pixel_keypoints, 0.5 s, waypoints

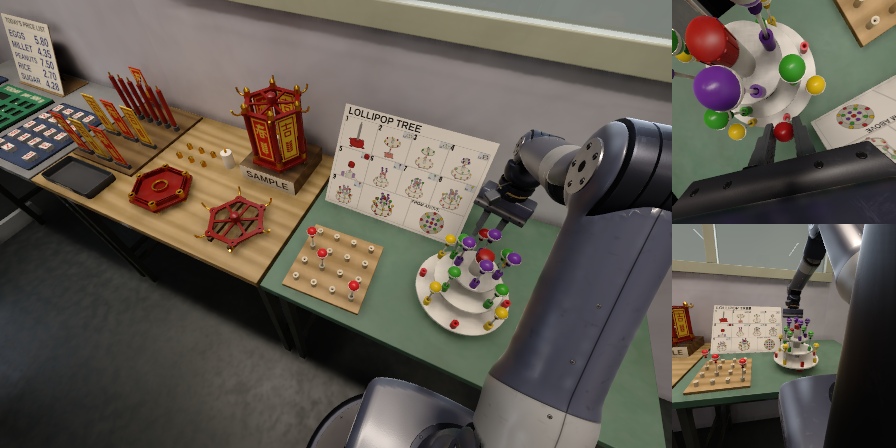R 356 25 744, -15 74 66, -76 -51 40, 25. Base. Camera 757, 0 -61 -80

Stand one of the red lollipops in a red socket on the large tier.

R669464520651528520636516516 B500500500
